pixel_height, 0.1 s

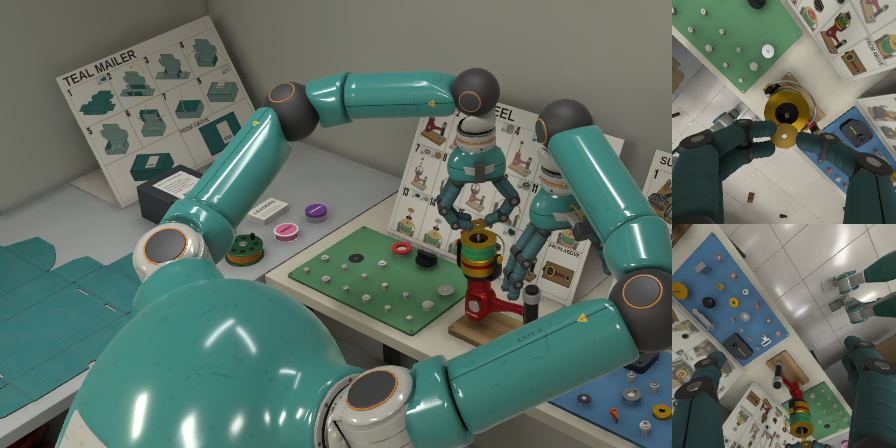R 246 899 1306, 0 100 1, -97 0 -24, 126, tips 0 -75 146, 12 74 147, -12 74 147. L 154 946 1531, 0 100 1, 100 0 3, 19, tips 0 20 130, 12 -15 131, -12 -16 131. Base. Camera 1153, -4 52 85, 100 8 0

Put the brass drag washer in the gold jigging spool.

R559275254 L478232193500500500485t500496498i500502499m500503499 B500500500
